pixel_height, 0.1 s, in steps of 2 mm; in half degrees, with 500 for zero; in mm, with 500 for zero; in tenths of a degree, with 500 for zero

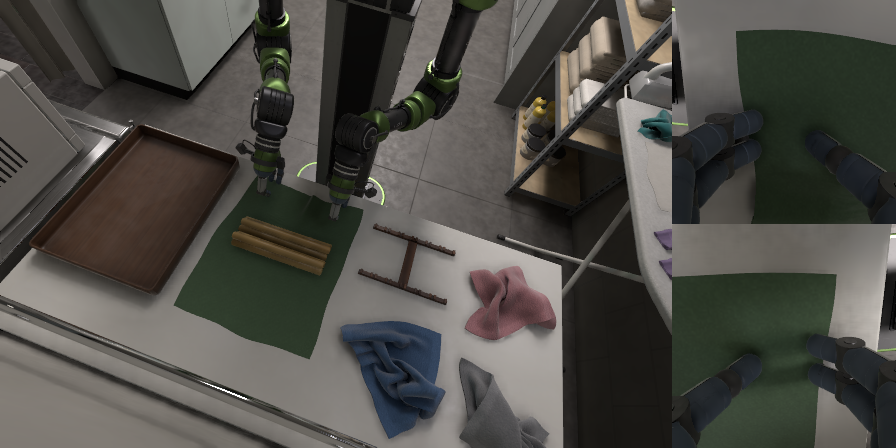R -112 761 537, 1 100 2, 32 -2 95, 31, tips 0 -24 145, 12 24 146, -12 24 146. L 76 761 470, 1 100 2, -32 2 -95, 30, tips 0 24 145, 12 -23 147, -12 -23 147. Base. Camera 1628, 8 87 48, 100 -9 0

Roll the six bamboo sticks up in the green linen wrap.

R270185432501500500501t500498500i500501500m500501500 L337209432500500500501t500501501i500499500m500500499 B500500500
